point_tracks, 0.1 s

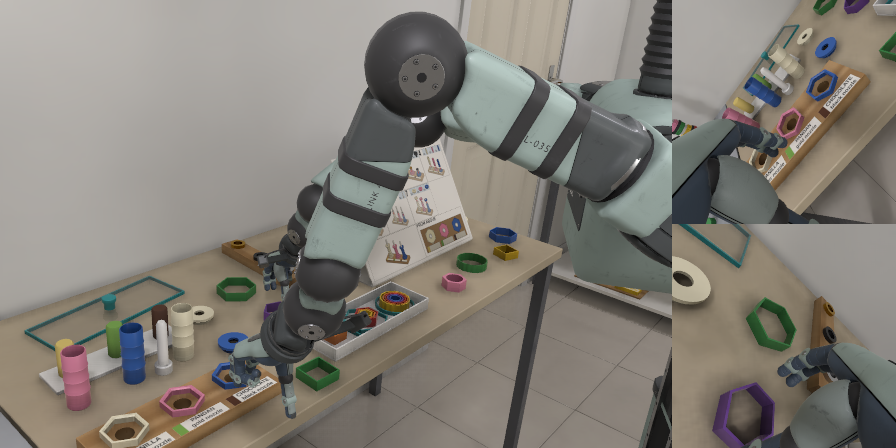R -117 140 1303, -5 93 36, -45 -35 82, 67, tips 12 0 105, 20 79 105, 6 79 106, -8 33 55. L -93 224 859, -4 92 38, 73 29 -62, 81, tips 12 9 104, 20 -87 105, 5 -88 105, -8 -34 55. Base. Camera 681, 5 -93 -38
0: (278.3, 237.4, 1.260)
1: (285.3, 302.2, 1.268)
2: (269.0, 283.4, 1.339)
3: (0.012, 0.000, 0.105)
4: (0.020, 0.079, 0.105)
5: (0.006, 0.079, 0.106)
6: (-0.008, 0.033, 0.055)
10: (264.8, 313.3, 0.813)
11: (290.6, 410.1, 0.828)
12: (240.4, 375.6, 0.890)
13: (0.012, 0.009, 0.104)
14: (0.020, -0.087, 0.105)
15: (0.005, -0.088, 0.105)
16: (-0.008, -0.034, 0.055)
base: (0.000, 0.000, 0.000)

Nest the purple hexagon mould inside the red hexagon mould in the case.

0: (277.7, 237.2, 1.261)
1: (284.5, 301.9, 1.269)
2: (268.2, 283.1, 1.340)
3: (0.012, 0.001, 0.105)
4: (0.020, 0.079, 0.106)
10: (264.9, 313.1, 0.814)
11: (290.7, 409.9, 0.828)
12: (240.5, 375.5, 0.890)
13: (0.013, 0.010, 0.104)
14: (0.020, -0.088, 0.105)
